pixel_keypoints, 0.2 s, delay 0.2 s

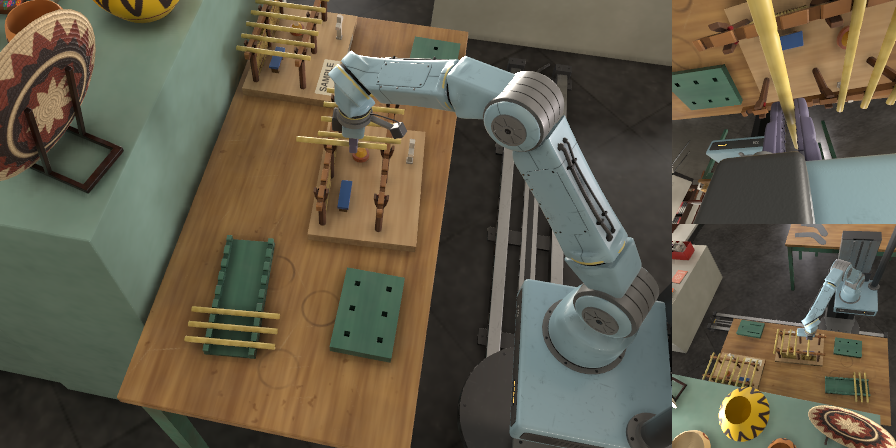R 37 -163 1340, 0 53 85, 13 -84 52, 11. Base. Camera 1294, 0 -53 -85

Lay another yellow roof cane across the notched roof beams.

R535324546532385545532374541
